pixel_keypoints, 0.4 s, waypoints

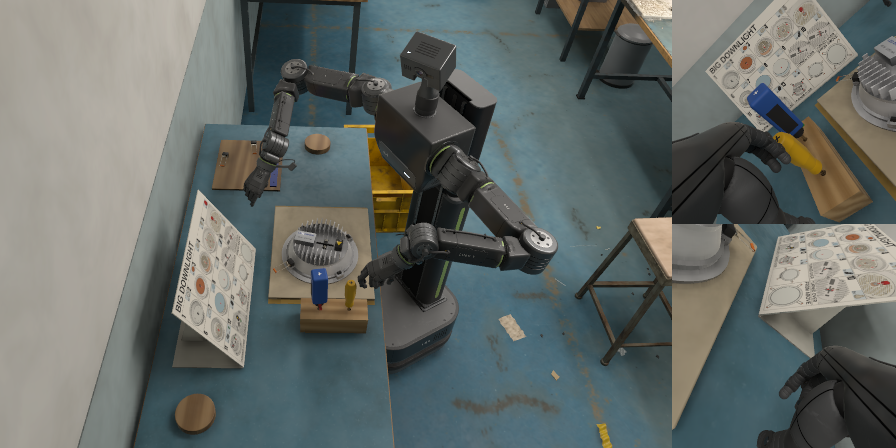R -267 -82 1904, -26 59 77, -39 66 -64, 21, tips 13 16 104, 13 63 105, 5 36 62, -9 34 55, -18 33 50. L 109 156 1524, -5 67 74, 99 -5 10, 53, tips 13 -7 104, 20 -72 105, 5 -72 105, -9 -34 55, -18 -32 50. Base. Camera 1410, 5 -68 -74

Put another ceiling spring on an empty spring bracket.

R407396541410420544398428546t500500500i500500500m500500500r500500500l500500500 L544543500554584500525586500t500501500i500500500m500500500r500500499l501500499 B500500500
